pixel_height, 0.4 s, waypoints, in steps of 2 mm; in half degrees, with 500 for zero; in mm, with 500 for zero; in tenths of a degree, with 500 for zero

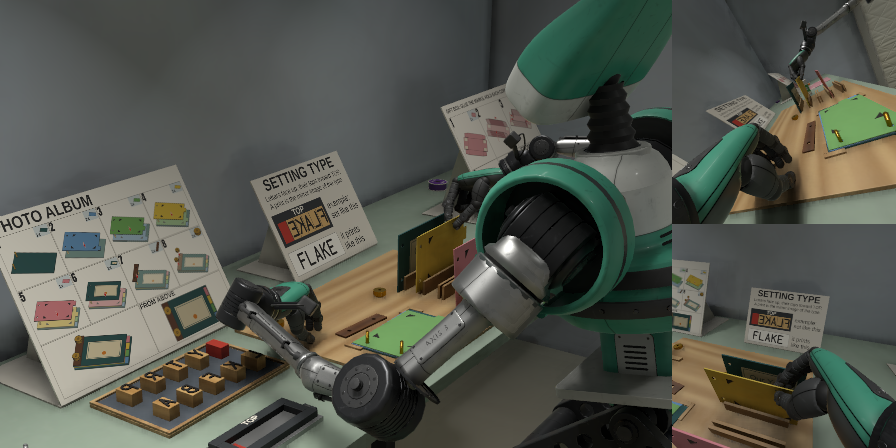R 233 622 1936, -42 83 -37, -77 -11 63, 0, tips 15 41 123, 23 52 125, 7 52 125, -10 40 60, -21 39 54. L -41 716 1624, 33 86 40, -27 49 -83, 12, tips 15 -34 124, 21 -61 126, 4 -61 125, -12 -61 122, -28 -64 109. Base. Camera 1522, 0 31 95, 100 0 0

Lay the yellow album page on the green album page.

R452205468500500500500t502520492i498490495m498490495r500501497l500501497 L310335398499500500521t497521502i500500500m500500500l500500500 B500500500
